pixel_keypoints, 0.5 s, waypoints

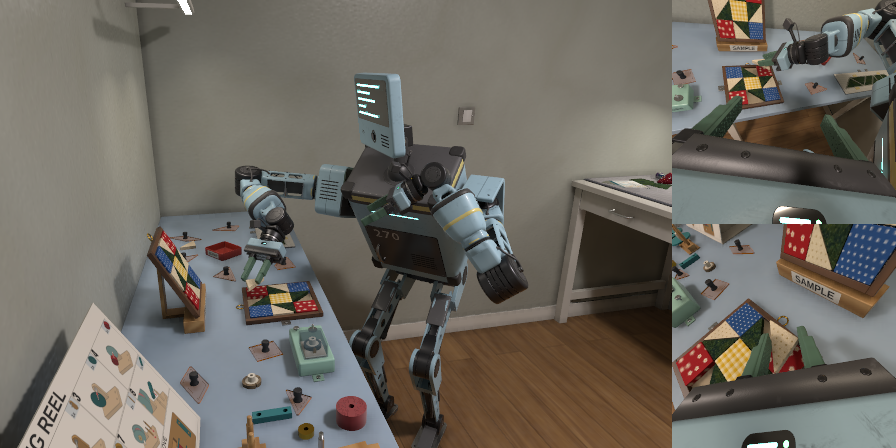R -242 155 1373, -33 78 -54, -92 -12 38, 37. L 92 -28 1332, -82 45 34, 19 -33 92, 110. Base. Camera 637, 0 -95 -31

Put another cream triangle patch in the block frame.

R444541489431593491417588493 L569453500535473500529495500 B500500500
